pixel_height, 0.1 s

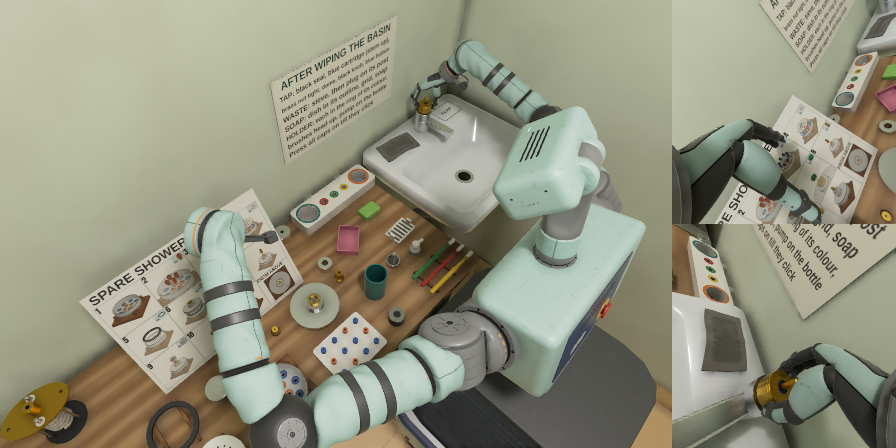R 254 804 1068, 1 100 1, -96 1 26, 34, tips 12 15 105, 20 62 106, 6 62 105. L -221 654 437, 0 100 0, 40 0 -92, 81, tips 13 10 103, 18 -89 104, 3 -90 105. Base. Camera 968, -3 80 60, 100 4 0

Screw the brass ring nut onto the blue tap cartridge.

R424104165500552501485t502517497i499490498m500492498 L234247314 B500500500
